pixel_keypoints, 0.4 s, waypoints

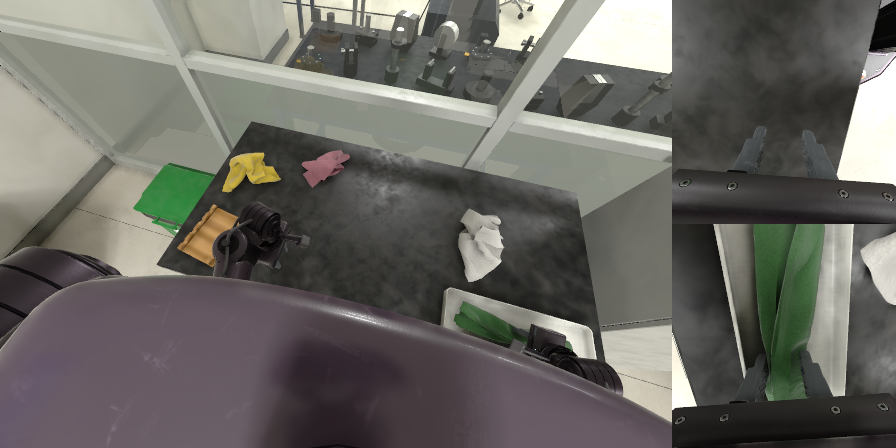R 473 301 661, 9 11 99, 27 -96 8, 34. L -157 92 712, 0 47 88, -29 85 -45, 39. Base. Head 15 62. Camera 1558, 0 -47 -88

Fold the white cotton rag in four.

R721704459681691465686659467 L434521500439562500448533500 B500500500
